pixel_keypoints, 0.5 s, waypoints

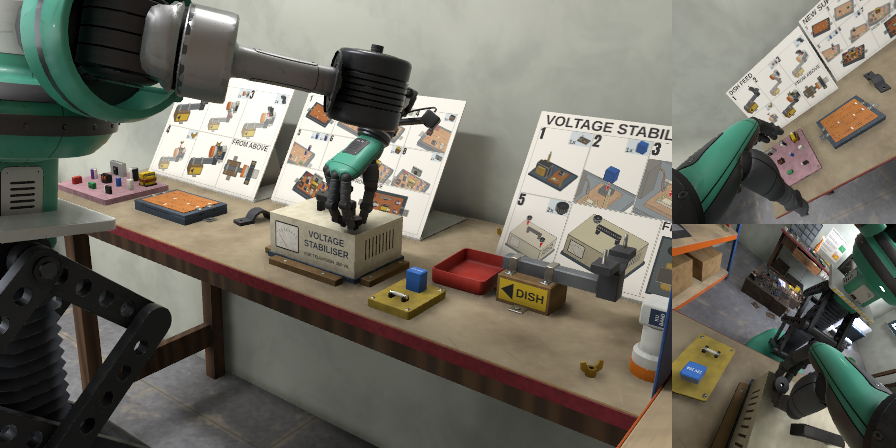R 31 -10 1169, 0 95 31, -75 20 -63, 19, tips 15 29 124, 24 63 126, 6 63 125, -10 42 56, -22 42 51. L -544 -280 1480, -1 95 32, -64 24 -73, 96, tips 15 12 123, 21 -106 124, 4 -106 125, -13 -107 122, -28 -104 102. Base. Camera 1192, 1 -95 -32

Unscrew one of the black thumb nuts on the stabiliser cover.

R519386500533491487503489512t500494500i499508500m500507500r500498502l500499503 L241218500 B500500500
